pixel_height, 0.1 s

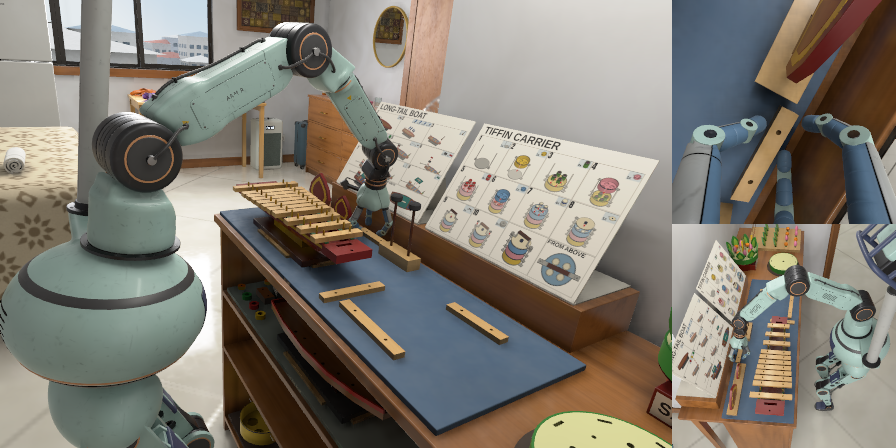R 127 467 1264, 0 95 31, 86 -16 48, 47, tips 0 -31 146, 27 16 147, -27 16 146. Base. Camera 501, 2 34 94, 100 -7 0

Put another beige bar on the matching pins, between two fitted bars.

R365228033500500500500i500500500m500501500
